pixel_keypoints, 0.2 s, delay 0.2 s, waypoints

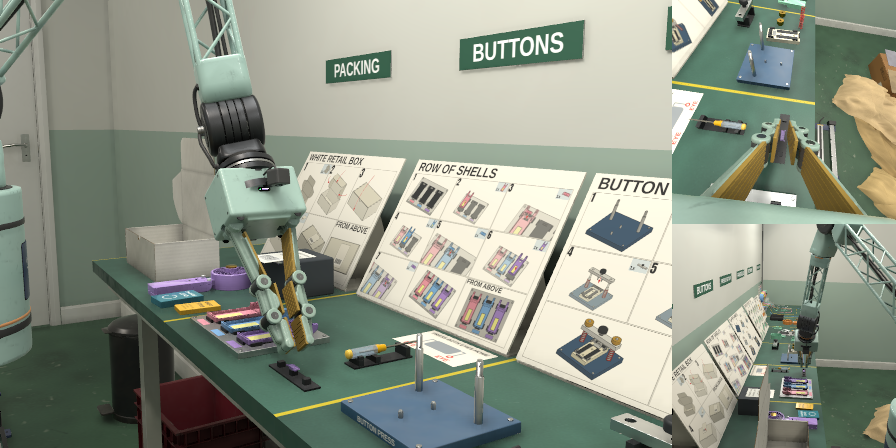R -59 147 931, 29 88 -37, -86 7 -51, 16. Camera 1142, 0 -99 -15

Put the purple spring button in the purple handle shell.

R433543499468659498445665498
